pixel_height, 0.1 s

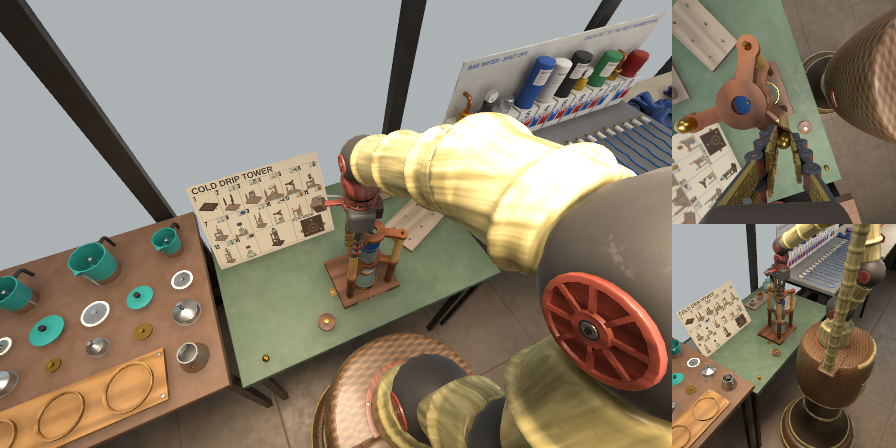R 46 635 382, 0 100 0, 8 0 -100, 17. Base. Head -23 55. Camera 962, 0 82 57, 100 0 0

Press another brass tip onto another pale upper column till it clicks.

R354245325499500500510 B500500500
